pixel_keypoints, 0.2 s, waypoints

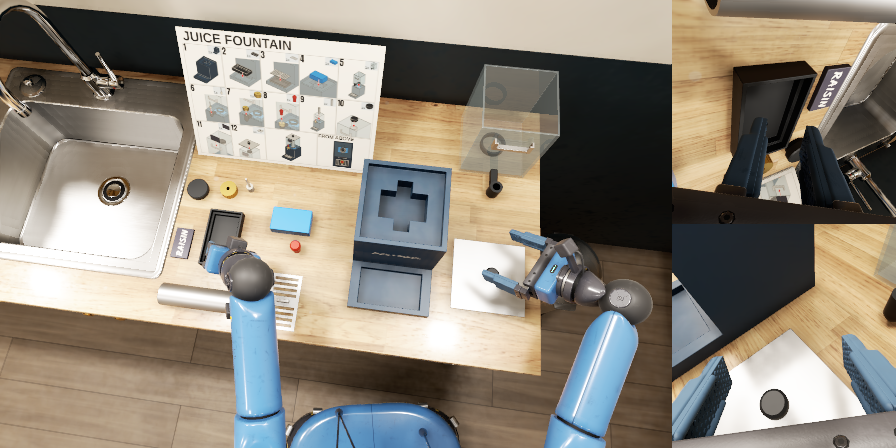R 334 64 909, -63 -29 72, 61 -75 23, 94. L -243 56 957, -45 -17 88, -85 -22 -48, 30. Base. Camera 992, -2 -32 -95

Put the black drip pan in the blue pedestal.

R724581499650580501680514499 L402557503372532498391550499
